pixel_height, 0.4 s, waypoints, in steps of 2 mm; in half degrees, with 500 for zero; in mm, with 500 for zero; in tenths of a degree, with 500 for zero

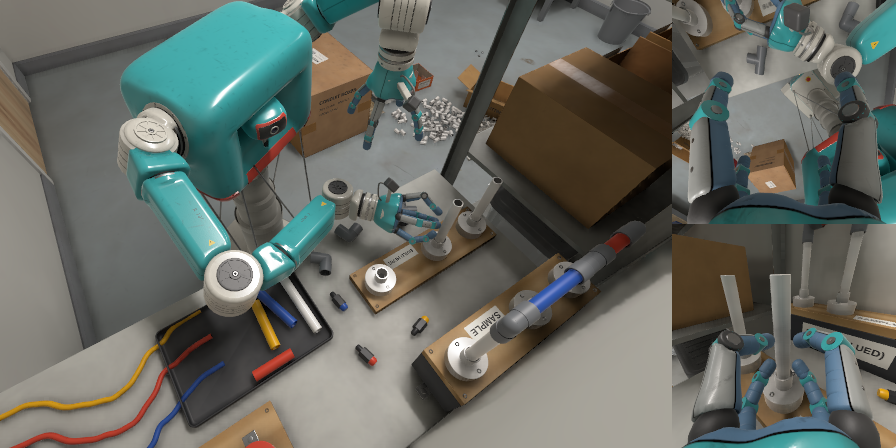R 223 613 420, 96 0 -27, -19 71 -67, 32, tips 0 -23 120, 23 0 121, 0 23 121, -22 0 121. L 107 464 555, 0 100 0, -50 0 -86, 126, tips 0 73 123, 73 0 123, 0 -73 123, -73 0 123. Base. Camera 1580, 2 83 56, 100 -3 0

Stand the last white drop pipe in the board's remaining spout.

R395228483532516543508t500496502i505500502m500505502r495500502 L383121558500500500500 B500500500
